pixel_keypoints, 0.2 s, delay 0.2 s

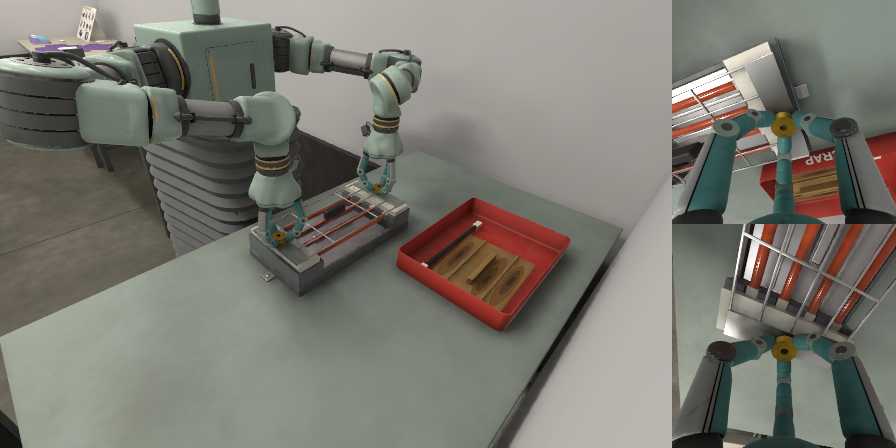R -116 24 704, -3 81 58, 59 48 -64, 23, tips 0 -20 146, 17 10 146, -16 9 146. L 110 -97 885, -3 82 58, 58 -46 67, 23, tips 0 19 146, 16 -11 146, -17 -9 146. Base. Camera 525, 3 -81 -58

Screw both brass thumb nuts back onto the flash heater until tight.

R438437500446510495438521505t500516493i480489489m519489489 L547375499547442482536441517t500486493i484512490m520510489 B500500500
